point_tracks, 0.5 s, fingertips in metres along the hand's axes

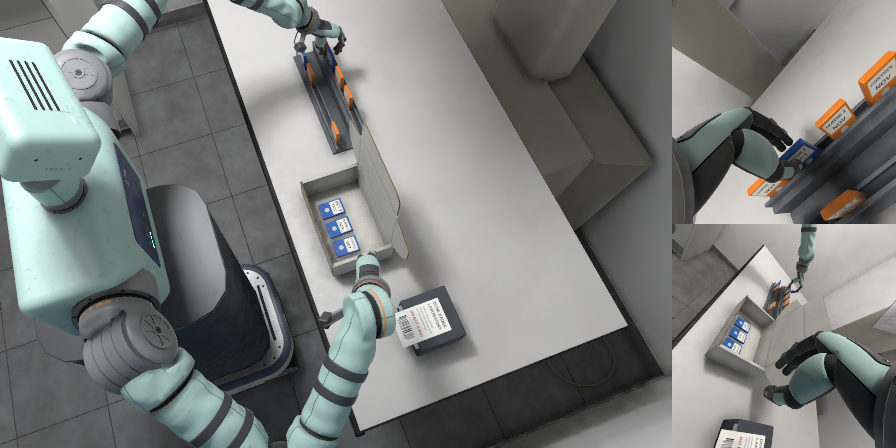R 64 105 997, 15 32 94, 1 -95 32, 26, tips 13 20 104, 18 59 106, 4 59 105. L -16 -456 1376, 0 37 93, -94 32 -13, 21, tips 13 -23 104, 18 -57 105, 4 -58 105. Base. Camera 1217, -1 -37 -93
0: (362.2, 262.4, 0.885)
1: (368.4, 289.6, 0.990)
2: (368.0, 266.3, 1.005)
3 thumb: (0.013, 0.020, 0.104)
4 index: (0.018, 0.059, 0.106)
5 middle: (0.004, 0.059, 0.105)
10: (328.5, 17.4, 1.265)
11: (321.6, 53.1, 1.374)
12: (336.3, 48.8, 1.379)
13 thumb: (0.013, -0.023, 0.104)
14 index: (0.018, -0.057, 0.105)
15 middle: (0.004, -0.058, 0.105)
base: (0.000, 0.000, 0.000)

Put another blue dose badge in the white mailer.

0: (362.1, 262.4, 0.885)
1: (368.3, 289.8, 0.990)
2: (367.9, 266.2, 1.004)
10: (328.9, 23.0, 1.282)
11: (323.9, 57.2, 1.391)
12: (334.6, 54.0, 1.395)
13 thumb: (0.013, -0.028, 0.105)
14 index: (0.018, -0.049, 0.106)
15 middle: (0.004, -0.051, 0.105)
